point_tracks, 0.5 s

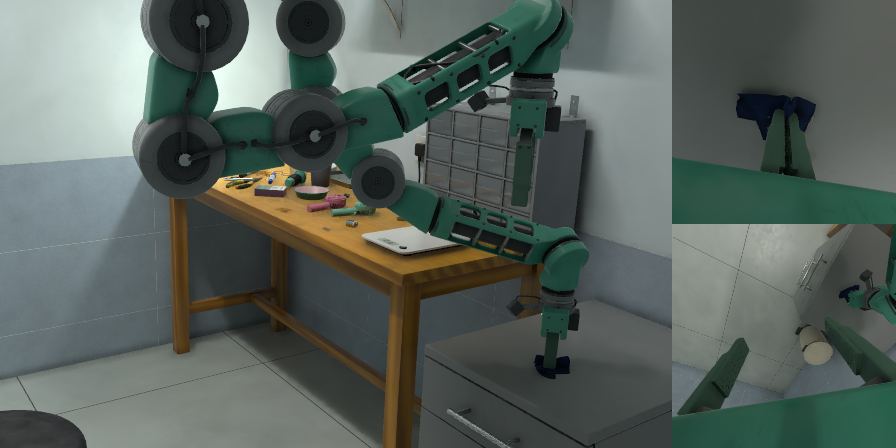R 282 -52 1152, -3 96 26, 28 -24 93, 104. L 424 288 1511, -3 96 27, 28 -25 93, 3. Base. Camera 1254, 3 -96 -26
0: (528.5, 109.4, 1.120)
1: (518.5, 197.4, 1.094)
2: (522.7, 181.0, 1.209)
10: (554.3, 311.4, 1.479)
11: (548.1, 365.3, 1.521)
12: (547.9, 370.2, 1.500)
base: (0.000, 0.000, 0.000)

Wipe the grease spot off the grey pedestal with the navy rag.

0: (528.8, 109.4, 1.120)
1: (518.9, 197.5, 1.094)
2: (523.0, 181.0, 1.209)
10: (568.9, 308.6, 1.505)
11: (562.3, 362.1, 1.545)
12: (562.3, 366.2, 1.527)
